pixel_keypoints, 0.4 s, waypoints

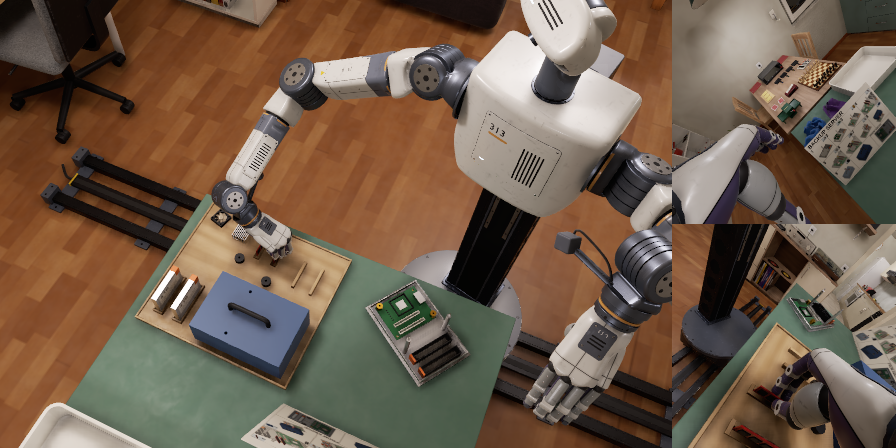R -147 63 1643, 2 53 85, 91 34 -23, 1, tips 15 37 125, 24 53 125, 6 53 126, -10 40 66, -21 39 59. L 314 214 912, -3 51 86, 62 -67 42, 96, tips 15 12 123, 21 -106 124, 4 -106 125, -13 -107 122, -28 -104 102. Base. Camera 1487, 3 -51 -86

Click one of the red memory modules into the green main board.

R438495494440530494445533495t503529488i496486494m499490493r500500495l501500497 L745675500 B500500500
